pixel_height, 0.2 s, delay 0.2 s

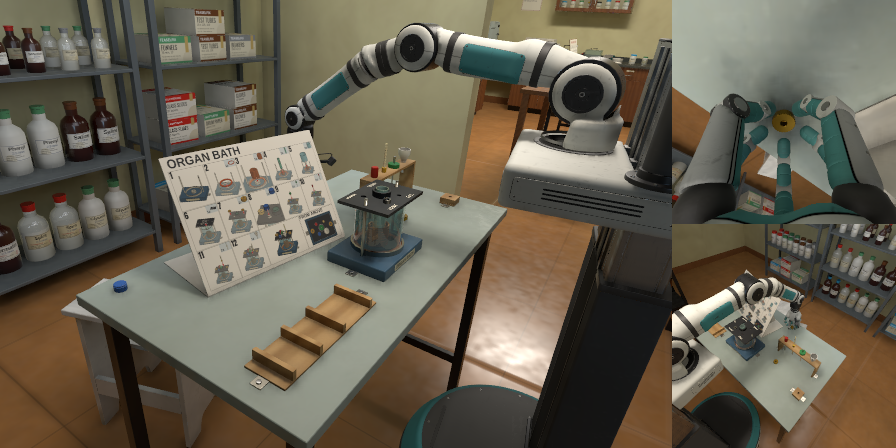R -89 525 1276, 0 100 0, -64 0 -76, 43, tips 0 -29 147, 28 -9 147, 17 24 146, -18 24 147, -28 -9 147. Base. Camera 552, 2 43 90, 100 -5 0

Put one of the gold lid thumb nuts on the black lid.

R299201017500500500468t500514500i487504500m492489500r508489500l512504500 B500500500
